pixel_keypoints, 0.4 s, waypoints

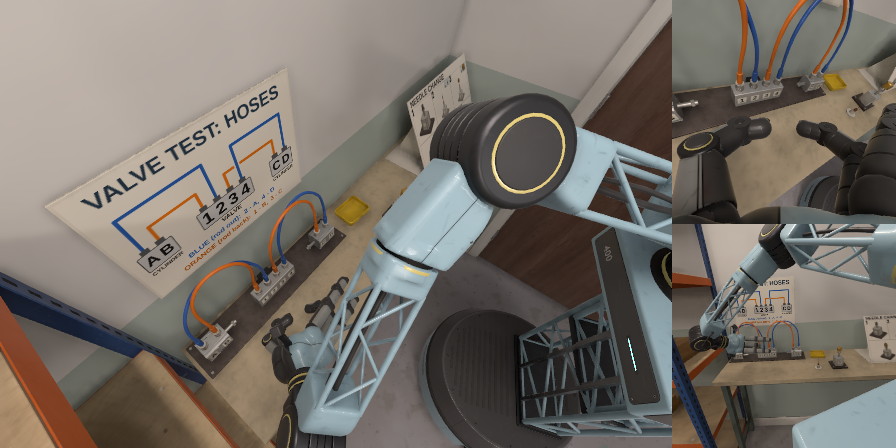R -86 201 686, -17 -41 90, 90 -44 -2, 30, tips 0 -28 157, 30 124 157, 0 26 160, -30 125 157. Camera 831, 1 -57 -82

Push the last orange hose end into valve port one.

R472686466463632479480620475t500500500i500501499m500500500r500500500
